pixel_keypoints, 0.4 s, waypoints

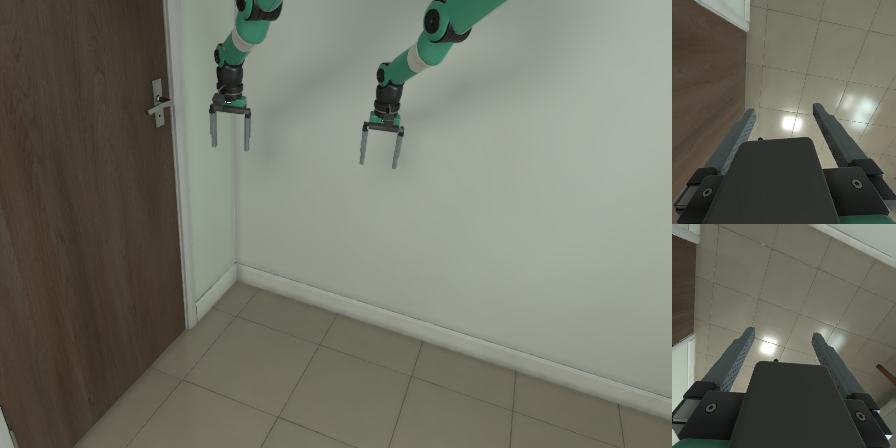R 119 -175 1424, -10 85 51, 99 13 -3, 80. L -297 -224 1426, -10 85 51, 99 13 -3, 80. Base. Camera 1548, 10 -85 -51

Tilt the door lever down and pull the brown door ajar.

R547345500 L394318500 B578528516
